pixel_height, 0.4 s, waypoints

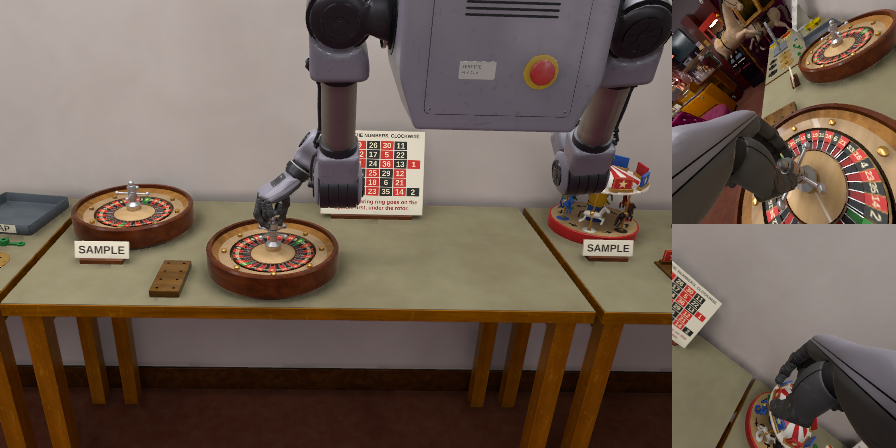R 551 325 1433, 13 98 15, 1 -16 99, 10, tips 15 29 124, 22 64 126, 5 44 74, -11 40 66, -27 38 59. L -141 633 1336, 0 100 0, 96 0 29, 17, tips 15 -31 124, 22 -64 126, 5 -62 125, -11 -40 63, -27 -38 57. Base. Camera 764, 1 43 90, 100 -3 0

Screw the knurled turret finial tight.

R553100439 L272221131501581499485t503476491i499513496m500510496r500500495l500500497 B500500500
